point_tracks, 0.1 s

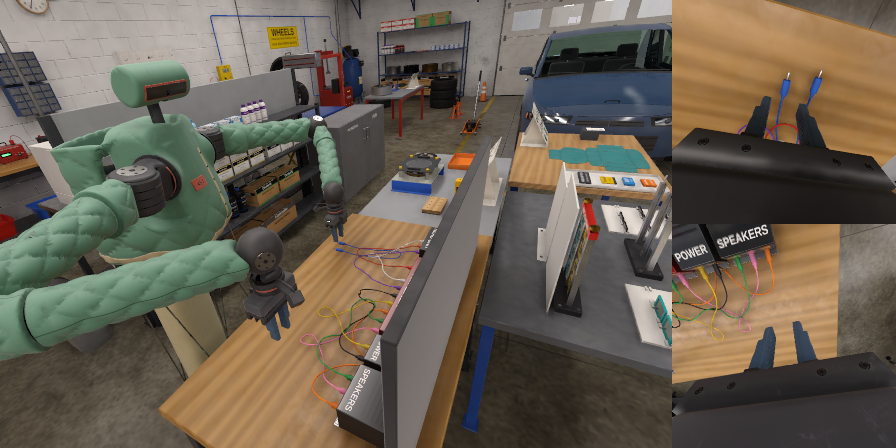R -122 230 705, 10 86 49, -48 47 -74, 26. L 11 55 1399, 10 87 49, 50 -47 73, 36. Base. Camera 814, -10 -87 -49
0: (268.6, 285.8, 0.646)
1: (285.6, 320.5, 0.722)
2: (273.0, 335.3, 0.688)
10: (334.7, 211.3, 1.340)
11: (340.6, 232.4, 1.420)
12: (334.3, 238.9, 1.379)
base: (0.000, 0.000, 0.000)

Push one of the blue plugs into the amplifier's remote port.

0: (268.4, 285.4, 0.646)
1: (285.5, 320.2, 0.722)
2: (272.9, 334.9, 0.689)
10: (334.7, 211.9, 1.342)
11: (340.5, 233.1, 1.421)
12: (334.5, 239.2, 1.382)
